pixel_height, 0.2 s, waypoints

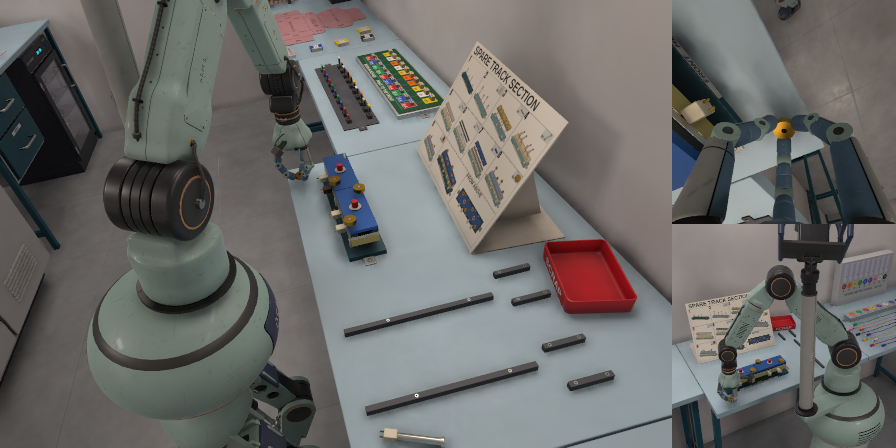R -177 645 1003, -1 100 -1, -69 0 73, 19, tips 0 -17 147, 15 9 146, -15 9 146. Base. Camera 677, -8 63 77, 99 13 0

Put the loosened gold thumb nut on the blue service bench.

R299176021500503500485t500513494i484492491m518489490 B500500500
